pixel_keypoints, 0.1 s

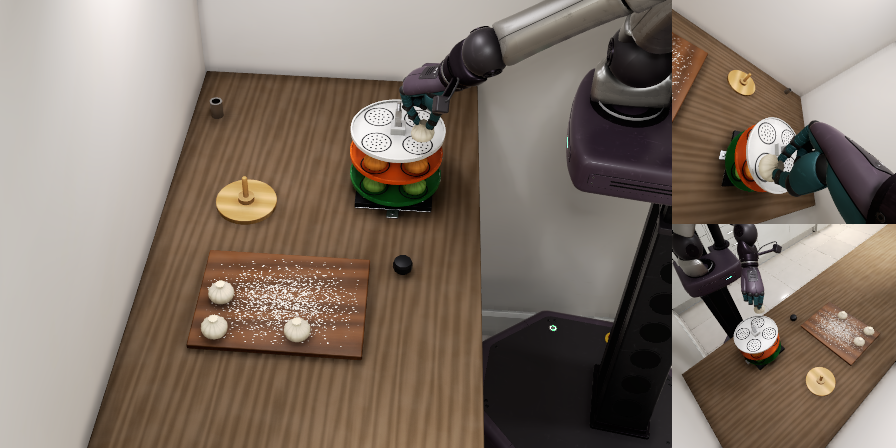R 156 -185 1724, 11 57 81, -84 -38 38, 3, tips 15 34 125, 16 59 126, 7 44 69, -10 42 61, -22 40 55. Base. Camera 1309, 0 -71 -71

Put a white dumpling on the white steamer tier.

R590242523595313523586310521t501505499i501495499m500500500r500500500l500500500 B500500500
